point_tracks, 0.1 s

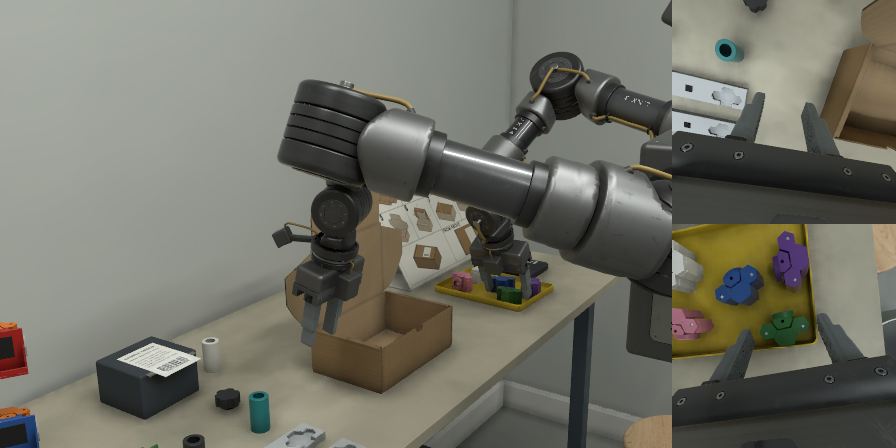R 356 133 1613, 29 77 57, 81 13 -58, 74. L -25 163 1185, -16 90 40, 59 -23 77, 44. Base. Camera 607, -3 -96 -27
0: (497.0, 243.6, 1.544)
1: (486.0, 283.2, 1.640)
2: (528.2, 291.2, 1.586)
10: (331.2, 260.3, 1.137)
11: (331.0, 322.9, 1.209)
12: (305.4, 337.2, 1.160)
base: (0.000, 0.000, 0.000)

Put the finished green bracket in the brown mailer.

0: (497.4, 247.1, 1.546)
1: (486.2, 286.4, 1.642)
2: (528.4, 294.6, 1.588)
10: (331.3, 260.3, 1.136)
11: (331.0, 322.9, 1.209)
12: (305.5, 337.2, 1.160)
